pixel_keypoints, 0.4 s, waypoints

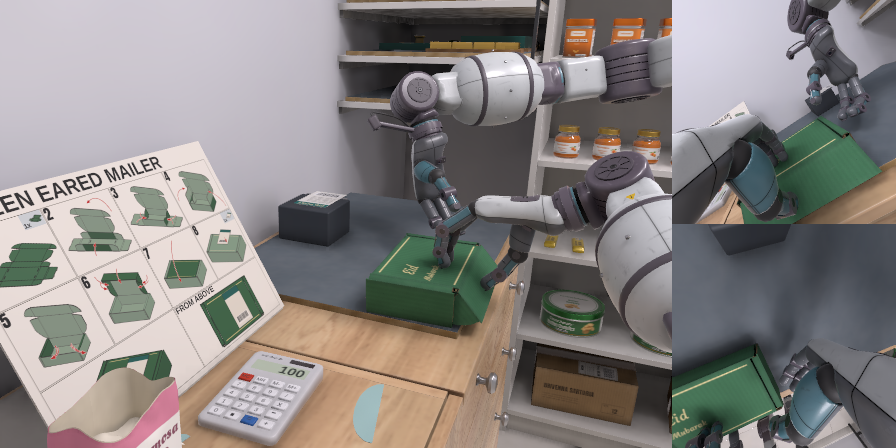R 214 -13 1041, 31 69 -66, 11 66 74, 51, tips 22 22 153, 30 94 155, 6 94 155. L 214 69 901, -41 81 42, 84 52 -19, 53, tips 21 -22 153, 30 -94 155, 6 -96 154. Base. Camera 422, 1 -95 -31

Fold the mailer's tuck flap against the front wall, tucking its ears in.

R575411496608455507598492502t500500500i500500500m500500500 L673483503648589506613554503t502501500i500500500m500505500 B500500500
